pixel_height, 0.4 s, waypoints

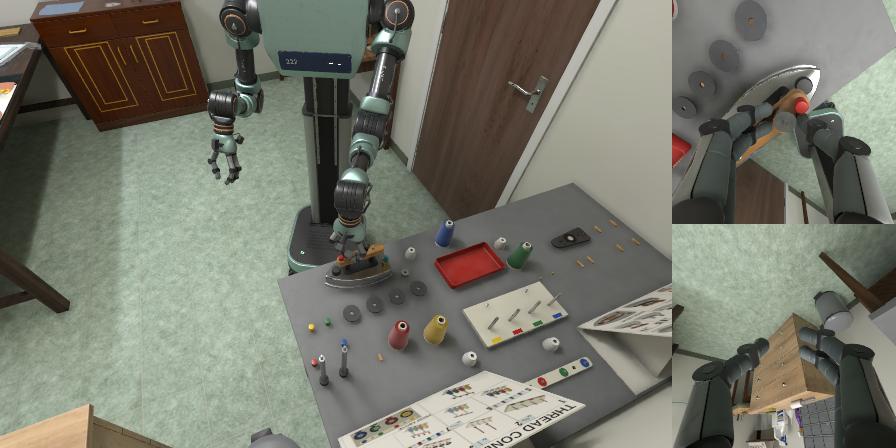R -376 754 851, -15 91 -38, 88 -5 -48, 32, tips 0 -25 145, 12 24 147, -12 24 147. L 34 809 580, 1 100 0, -91 1 41, 26, tips 0 22 146, 12 -21 147, -12 -21 147. Base. Camera 942, 0 76 65, 100 0 0

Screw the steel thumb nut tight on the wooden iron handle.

R223176188500500500501t500500500i500500500m500500500 L348252133500500500475t500463480i500530487m500531487 B500500500
